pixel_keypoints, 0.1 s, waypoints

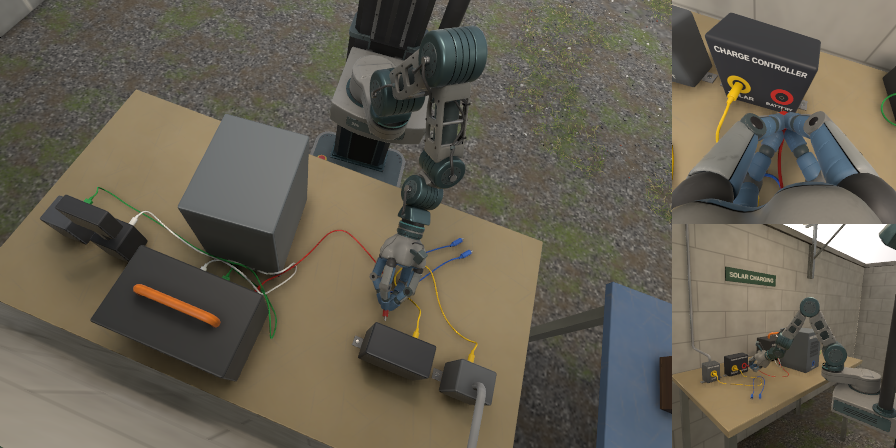R 123 179 867, -27 96 13, -77 -29 57, 3, tips 0 -8 160, 10 0 160, 0 14 156, -14 0 156. Base. Camera 922, 9 -42 -90

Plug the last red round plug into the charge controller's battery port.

R574547500557619499551614494t500514492i481500490m500492496r509500495
